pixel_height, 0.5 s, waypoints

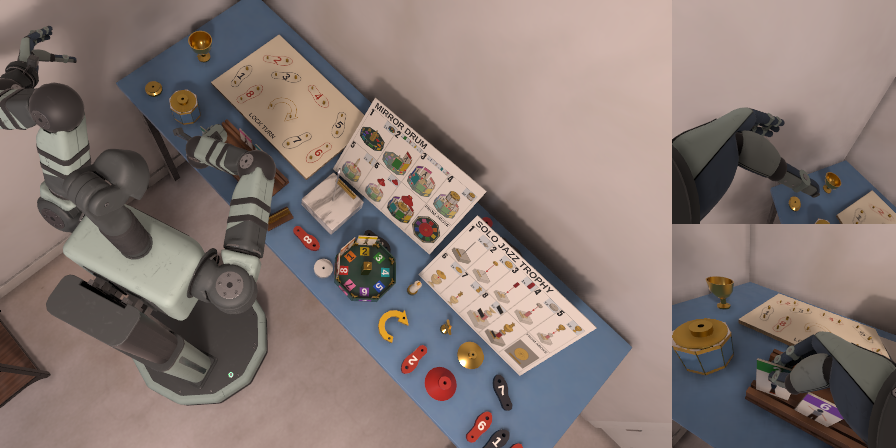R -269 1488 816, -40 82 41, 72 0 69, 0, tips 13 33 104, 21 43 106, 5 45 105, -9 34 54. L -565 1098 823, 65 46 61, 66 7 -75, 81, tips 13 10 103, 18 -89 104, 3 -89 105, -11 -90 102. Base. Camera 1586, 8 94 33, 100 -9 0

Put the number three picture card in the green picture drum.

R219115203t502514495i497491496m499495497r500500497 L059044488500500500500 B500500500
